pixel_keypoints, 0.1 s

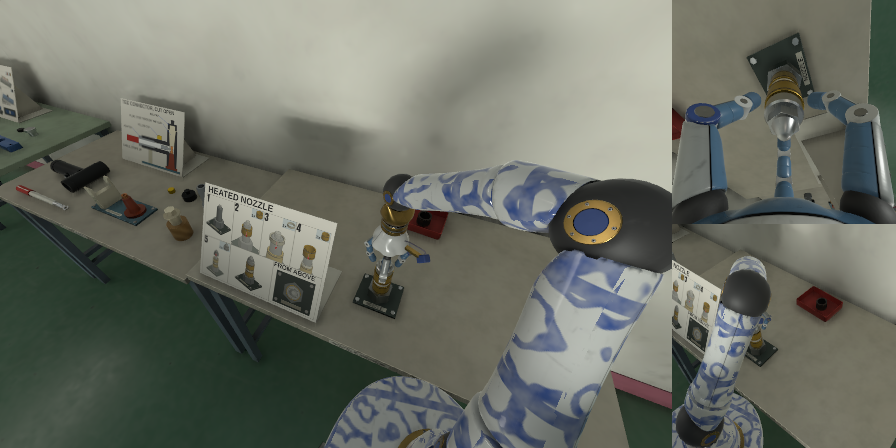R 130 112 731, -1 70 72, -97 18 -18, 60, tips 0 -38 146, 33 19 146, -33 19 146. Base. Camera 752, 0 -70 -71

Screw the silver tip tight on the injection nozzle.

R554516499556550512538573487t500501500i500500500m500500500 B500500500
